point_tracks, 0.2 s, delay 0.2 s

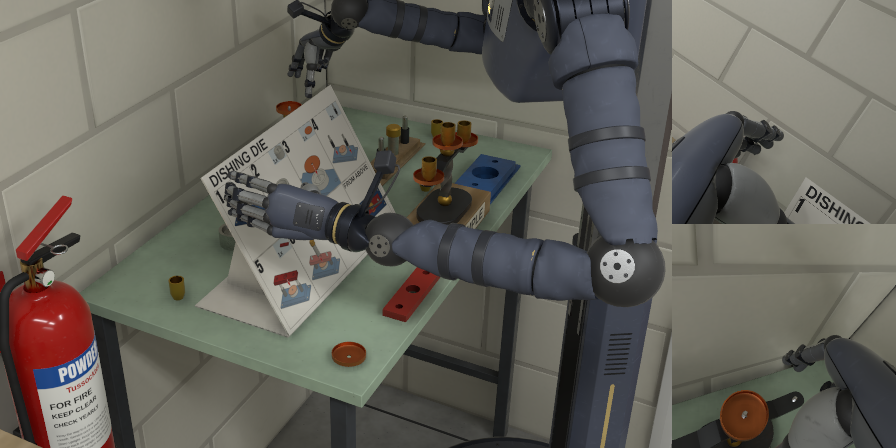R -72 -298 2033, -29 86 41, -28 -49 82, 96, tips 15 -13 123, 23 104 125, 6 106 125, -10 40 66, -21 39 60. L -97 -59 1435, -42 -29 86, 89 8 46, 96, tips 15 12 123, 21 -106 124, 4 -106 125, -13 -107 122, -28 -104 102. Base. Camera 989, -2 -86 -51
0: (316.4, 26.3, 1.983)
1: (307.8, 91.1, 1.985)
2: (293.7, 70.7, 2.081)
3: (0.015, -0.013, 0.123)
4: (0.023, 0.104, 0.125)
5: (0.006, 0.106, 0.125)
6: (-0.010, 0.040, 0.066)
7: (-0.021, 0.039, 0.060)
10: (301.0, 206.0, 1.332)
11: (305.0, 187.1, 1.462)
12: (233.0, 179.4, 1.409)
13: (0.015, 0.012, 0.123)
14: (0.021, -0.106, 0.124)
15: (0.004, -0.106, 0.125)
16: (-0.013, -0.107, 0.122)
17: (-0.028, -0.104, 0.102)
base: (0.000, 0.000, 0.000)

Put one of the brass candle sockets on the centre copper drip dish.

0: (336.4, 28.2, 2.004)
1: (328.7, 91.6, 2.012)
2: (317.0, 73.4, 2.100)
3: (0.015, 0.000, 0.125)
4: (0.024, 0.100, 0.126)
5: (0.006, 0.099, 0.125)
6: (-0.010, 0.040, 0.065)
7: (-0.021, 0.039, 0.059)
10: (300.8, 206.0, 1.332)
11: (304.9, 187.2, 1.462)
12: (232.8, 179.5, 1.409)
